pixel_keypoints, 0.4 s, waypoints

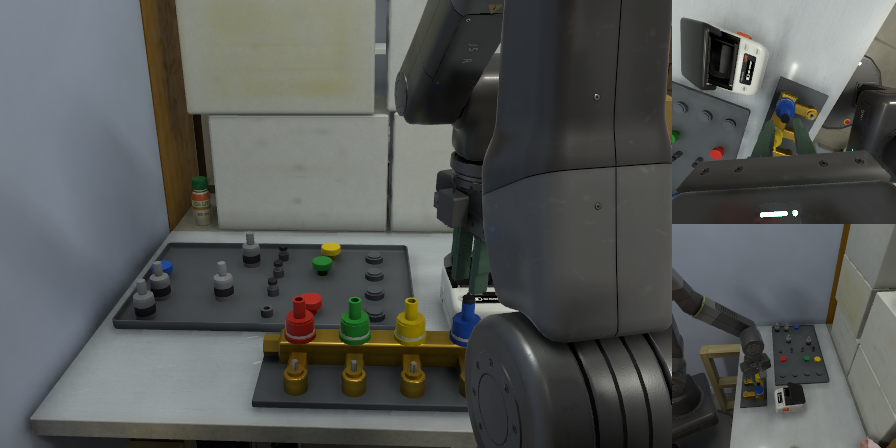R 161 63 726, -1 91 41, 40 38 -83, 26. Base. Camera 1228, -1 -92 -39

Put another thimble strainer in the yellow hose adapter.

R596378525580508523600529524 B500500500
